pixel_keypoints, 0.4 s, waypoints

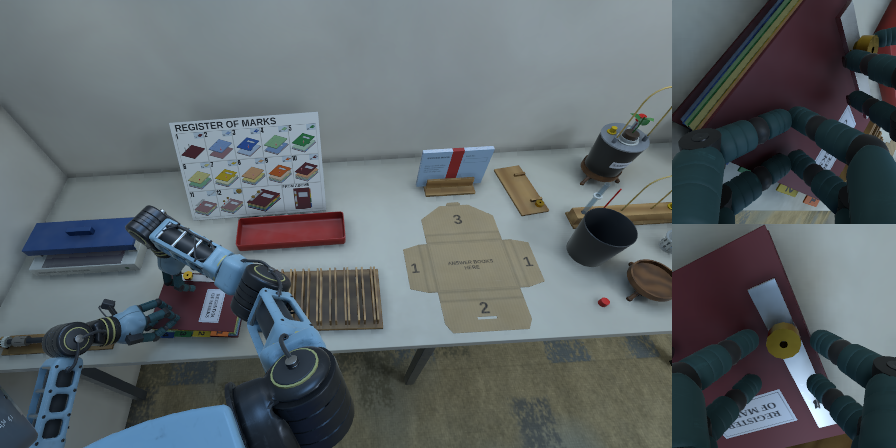R -377 139 951, 11 61 78, 43 -74 52, 35, tips 19 -25 131, 19 26 131, -19 25 131, -19 -25 131. L -416 232 904, 50 1 87, 49 -83 -27, 0, tips 19 9 131, 19 -3 126, -19 -2 126, -19 10 131. Base. Camera 909, -3 -58 -81

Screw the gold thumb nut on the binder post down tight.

R336535506363580511353556513t500500499i500500500m500499500r500501500 L286654507337632504333644507t500499500i500493503m500494502r500495498 B500501500
